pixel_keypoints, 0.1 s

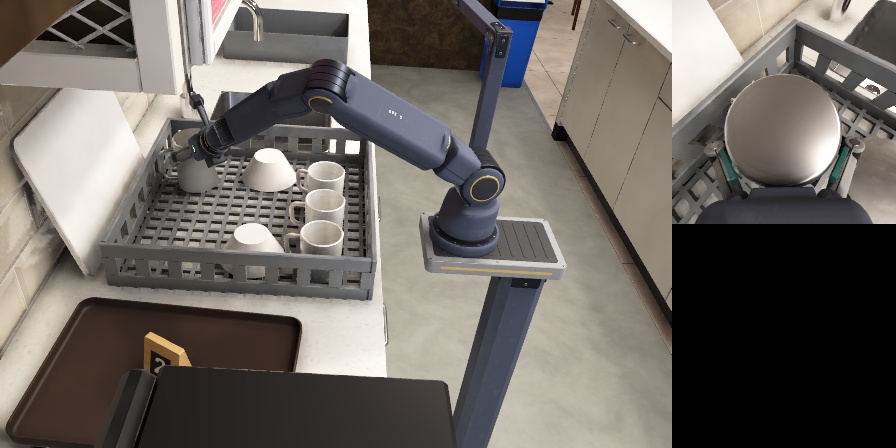R -325 -156 1390, -52 12 85, 78 -34 52, 88. Camera 806, 5 -80 -60

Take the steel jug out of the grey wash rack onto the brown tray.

R378364488339393491379374488
